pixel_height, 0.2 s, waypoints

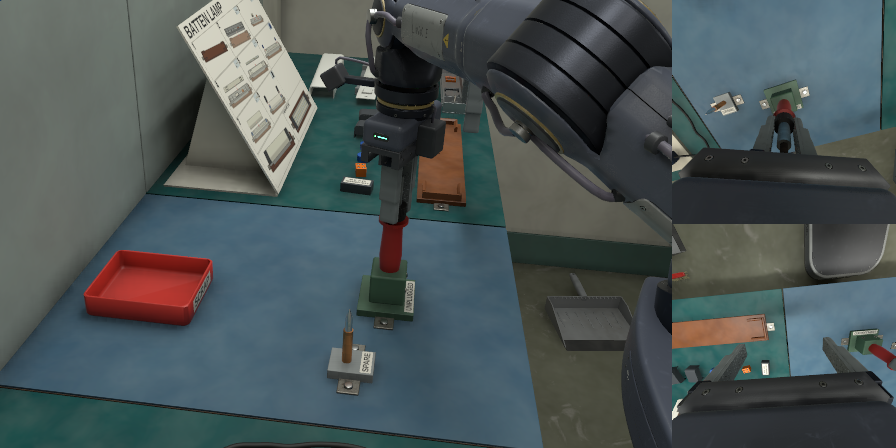R 205 341 970, 0 100 0, -13 0 -99, 110. L 86 388 750, 0 100 0, 50 0 87, 25. Base. Camera 524, 2 48 88, 100 -4 0

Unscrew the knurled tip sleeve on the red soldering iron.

R469108184500500500500 L395205137500457500475 B500500500
